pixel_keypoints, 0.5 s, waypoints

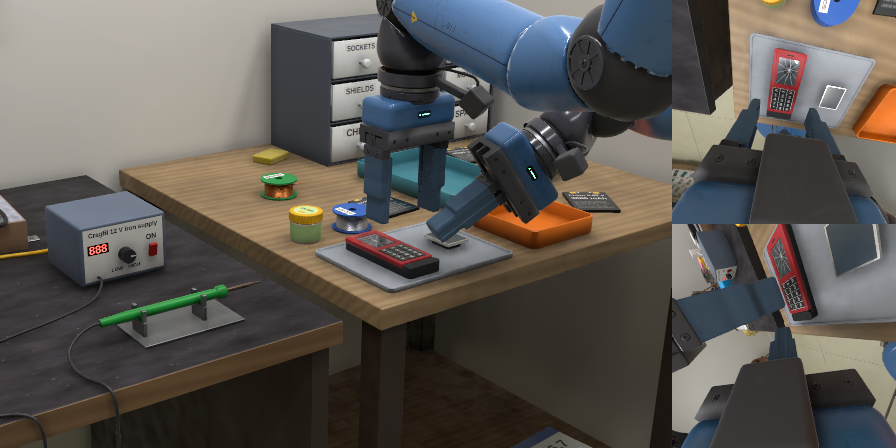R 115 3 1120, -80 60 -5, 52 73 44, 0. L 75 -22 1152, -3 94 33, 79 -18 58, 65. Base. Camera 439, 2 -94 -34

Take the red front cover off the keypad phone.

R685452511 L566374515585519512534538517 B500500500
